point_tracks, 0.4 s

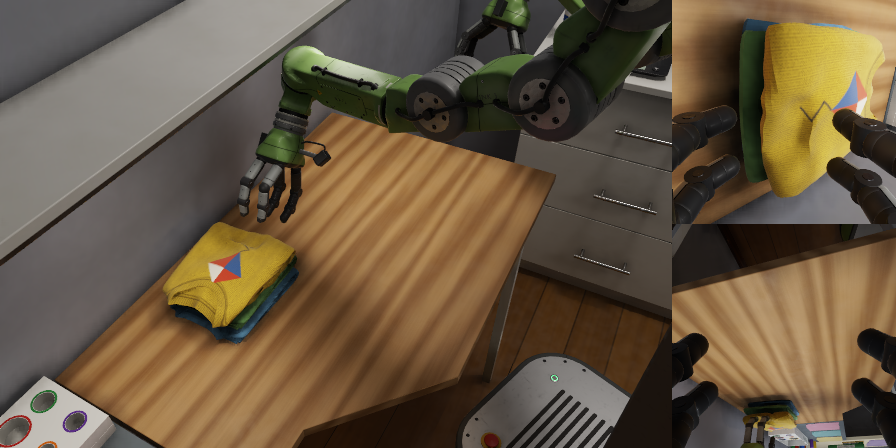R 315 -328 1252, -34 89 31, 71 46 -53, 95, tips 18 -56 147, 18 55 147, -18 55 147, -18 -55 147. L -126 -22 1062, -29 95 14, -42 1 -91, 60, tips 18 38 146, 18 -38 146, -18 -38 147, -18 38 147. Base. Camera 802, -4 -73 -68
0: (507.8, 11.4, 1.215)
1: (461.3, 59.7, 1.283)
2: (507.1, 76.8, 1.222)
3: (0.018, -0.056, 0.147)
4: (0.018, 0.055, 0.147)
5: (-0.018, 0.055, 0.147)
6: (-0.018, -0.055, 0.147)
10: (282.9, 146.4, 1.046)
11: (252.6, 210.7, 1.026)
12: (276.0, 211.2, 1.099)
13: (0.018, 0.038, 0.146)
14: (0.018, -0.038, 0.146)
15: (-0.018, -0.038, 0.147)
16: (-0.018, 0.038, 0.147)
base: (0.000, 0.000, 0.000)

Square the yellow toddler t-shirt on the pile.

0: (507.7, 11.4, 1.215)
1: (461.1, 59.7, 1.283)
2: (507.2, 76.8, 1.222)
4: (0.018, 0.054, 0.147)
10: (287.7, 142.7, 1.039)
11: (254.9, 206.0, 1.010)
12: (279.2, 209.3, 1.088)
13: (0.018, 0.041, 0.146)
14: (0.018, -0.040, 0.146)
15: (-0.018, -0.040, 0.147)
16: (-0.018, 0.040, 0.147)
